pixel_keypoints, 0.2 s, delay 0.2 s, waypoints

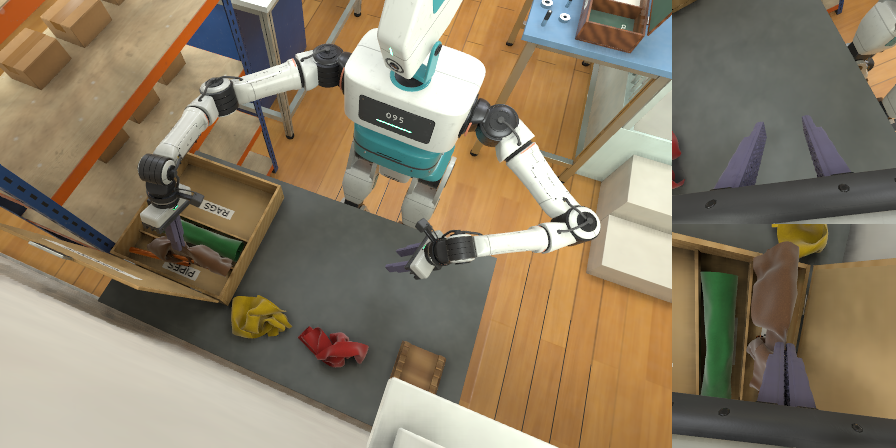R -421 54 1055, -11 67 73, -36 66 -66, 2. L 173 104 1139, -44 18 88, 58 -69 44, 50. Base. Camera 1983, -2 -41 -91

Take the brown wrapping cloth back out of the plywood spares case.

R350475500358521495355527500 L585545500565539500552566500 B500500500
